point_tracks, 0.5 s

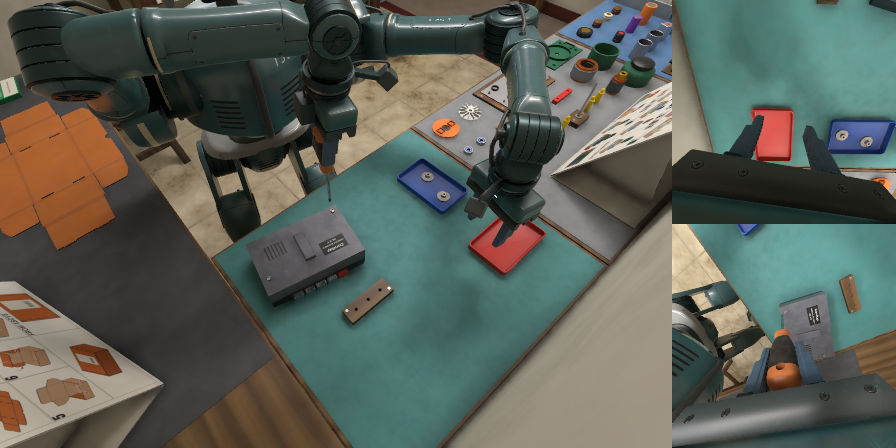R -20 -122 616, -7 54 84, 39 79 -48, 32. L 268 4 664, 6 56 83, -46 -72 52, 55. Base. Camera 676, -5 -56 -83
0: (326.6, 87.3, 0.516)
1: (317.0, 138.4, 0.628)
2: (328.8, 160.0, 0.603)
10: (507.8, 181.2, 0.564)
11: (471.9, 210.5, 0.683)
12: (500.5, 241.1, 0.644)
base: (0.000, 0.000, 0.000)

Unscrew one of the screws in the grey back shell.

0: (325.2, 93.3, 0.510)
1: (327.5, 144.0, 0.621)
2: (319.3, 151.3, 0.614)
10: (507.8, 181.2, 0.564)
11: (471.9, 210.5, 0.683)
12: (500.5, 241.2, 0.644)
